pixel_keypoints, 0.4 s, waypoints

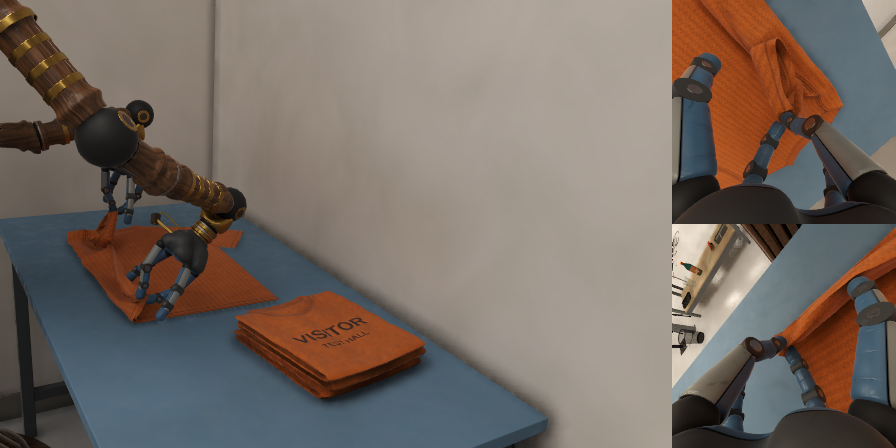R -437 162 1506, -65 74 -18, 53 61 58, 0, tips 0 -8 180, 116 0 177, 0 11 178, -115 0 177. L -642 -46 1924, -28 95 16, -80 -14 -59, 0, tips 0 7 180, 115 0 177, 0 -10 179, -115 0 177. Base. Camera 1489, 7 -95 -30

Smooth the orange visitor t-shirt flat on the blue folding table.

R349548504309601502315609502t500531476i500500500m500459467r500500500 L300424509285480506292483506t500467476i500500500m500542465r500500500 B500500500
